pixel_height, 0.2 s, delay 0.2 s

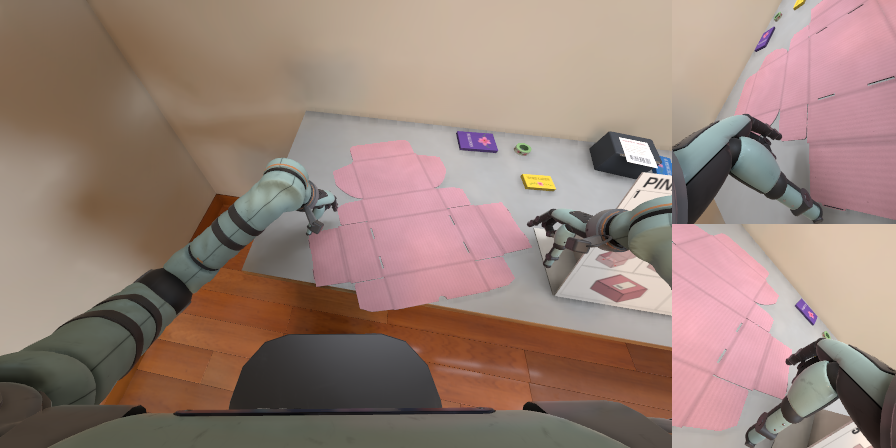R 420 443 229, -2 100 -9, 15 9 99, 60, tips 13 -10 103, 13 87 104, 5 37 63. L -33 503 322, -8 99 -9, -62 -12 -77, 61, tips 13 11 103, 13 -89 104, 5 -37 63. Base. Head 0 52. Camera 581, 0 85 52, 100 0 0

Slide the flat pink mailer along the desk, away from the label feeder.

R529267065496505499501t500500500i500502500m500500500 L322218078500500500499t500500500i501500500m500500500 B500500500
